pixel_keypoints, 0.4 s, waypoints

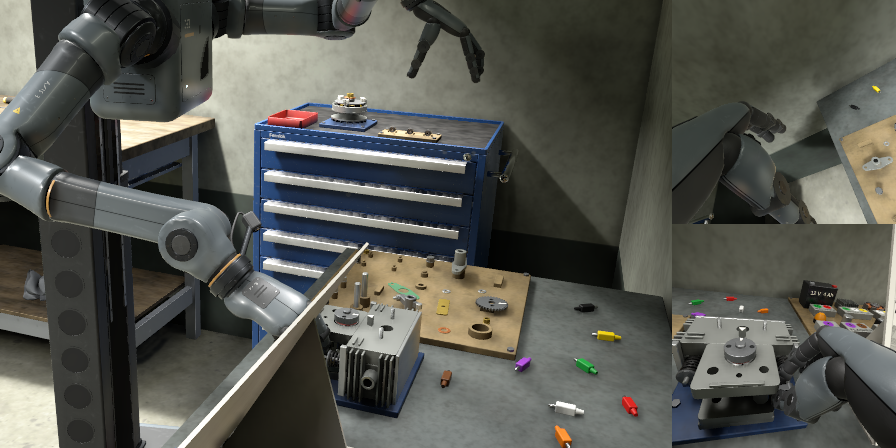R -32 170 994, 38 77 52, 70 12 -70, 0, tips 16 38 123, 24 56 125, 6 45 64, -14 43 56. L 203 -283 1372, -4 95 32, -99 -7 7, 96, tips 17 13 122, 29 -106 123, 6 -107 125, -18 -107 121. Base. Camera 522, 4 -95 -32

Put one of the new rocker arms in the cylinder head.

R433589507472681501482687500t505512496i499487495m500500500r500500500 L612175500
